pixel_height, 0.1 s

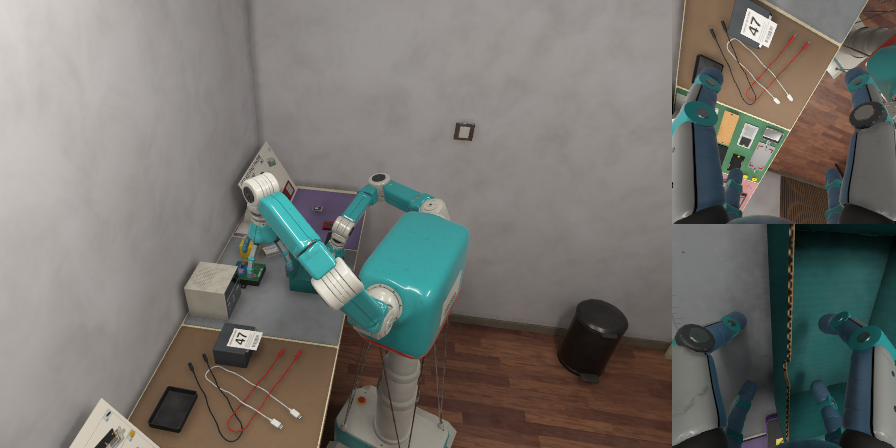R -8 1272 1460, -26 97 3, -56 -18 81, 86, tips 0 -51 123, 48 0 123, 0 48 123, -48 0 123. L -168 819 972, 0 100 0, 49 0 87, 126, tips 0 73 123, 73 0 123, 0 -73 123, -73 0 123. Base. Camera 1319, 1 59 81, 100 -2 0

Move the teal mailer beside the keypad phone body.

R326268038500500500493t500504500i495500500m500495500r505500500 B500500500
